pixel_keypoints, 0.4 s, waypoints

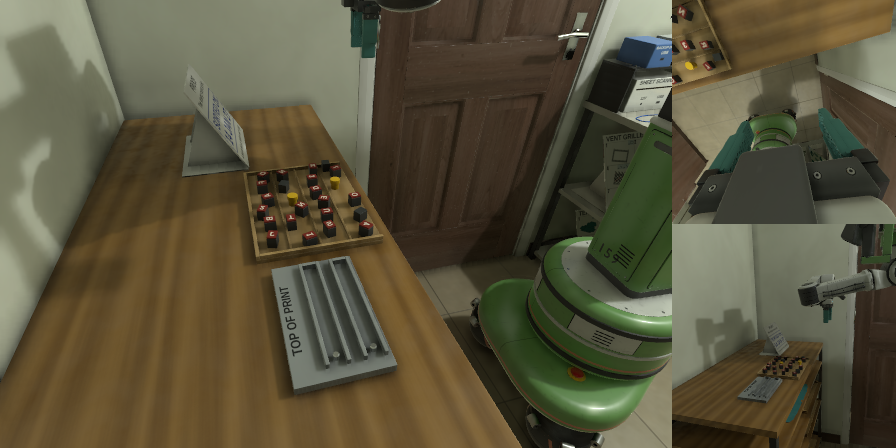R 58 -391 858, 0 81 59, -18 -58 80, 94. Base. Camera 412, 0 -81 -59

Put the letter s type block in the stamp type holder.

R527143499532244499520227499 B523523500
